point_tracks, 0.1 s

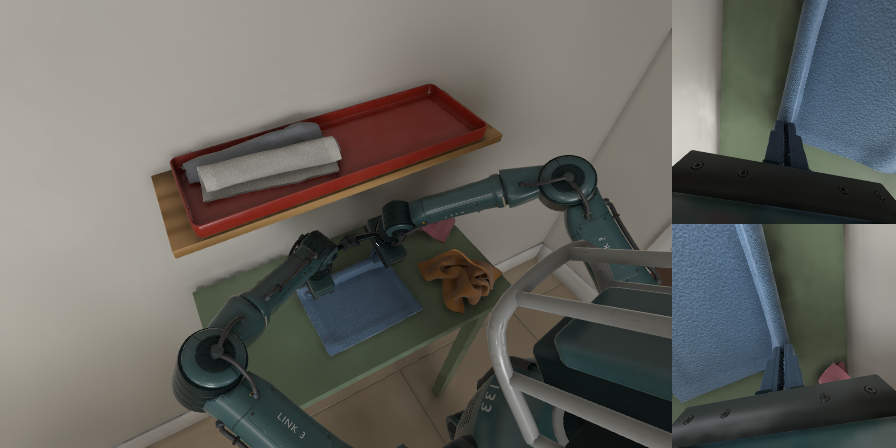R 100 81 981, -12 44 89, -43 -83 35, 4. L -59 143 929, -12 45 89, 43 83 -36, 4. Base. Camera 836, -1 -67 -75
0: (386.5, 235.6, 0.875)
1: (377.4, 259.6, 0.977)
2: (372.9, 251.5, 0.985)
10: (313.8, 265.7, 0.822)
11: (312.3, 288.0, 0.925)
12: (308.2, 279.1, 0.933)
base: (0.000, 0.000, 0.000)

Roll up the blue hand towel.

0: (393.4, 246.8, 0.863)
1: (380.5, 264.1, 0.972)
2: (376.3, 255.3, 0.978)
10: (319.3, 278.5, 0.811)
11: (313.8, 293.7, 0.919)
12: (309.8, 284.2, 0.925)
